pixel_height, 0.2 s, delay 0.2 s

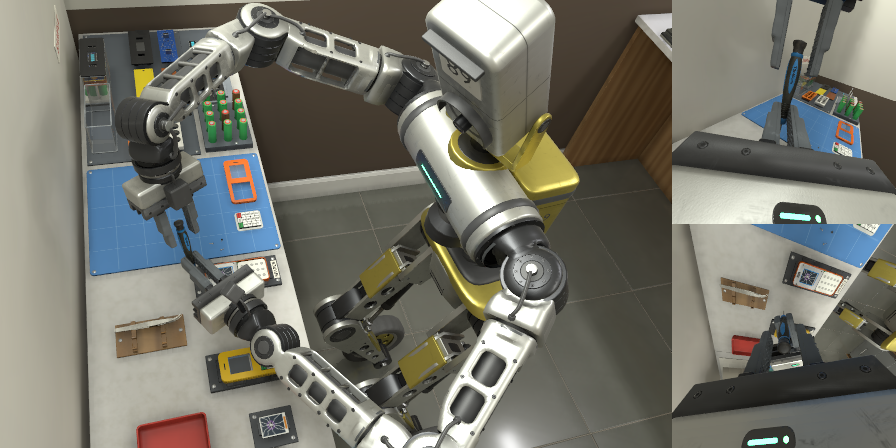R -152 803 587, 20 96 -19, 71 -1 71, 34. L -135 862 570, -71 3 71, 71 0 71, 10. Base. Camera 1006, 10 78 61, 99 -12 0

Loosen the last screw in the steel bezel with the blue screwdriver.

R185243178500500500500 L192261145500500500490 B500500500
